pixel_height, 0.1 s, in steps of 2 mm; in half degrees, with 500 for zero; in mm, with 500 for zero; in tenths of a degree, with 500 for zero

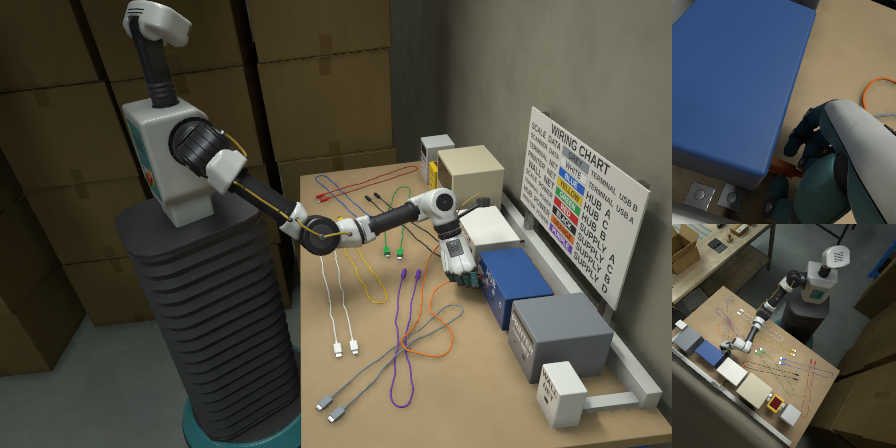R 273 787 921, 33 93 16, -2 18 -98, 11, tips 18 29 107, 18 65 108, 6 44 73, -10 40 64, -21 39 57. Base. Camera 1658, -6 53 84, 99 10 0

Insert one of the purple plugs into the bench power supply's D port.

R473279435500500500501t500500500i500500500m500500502r500500502l500500501 B500500500
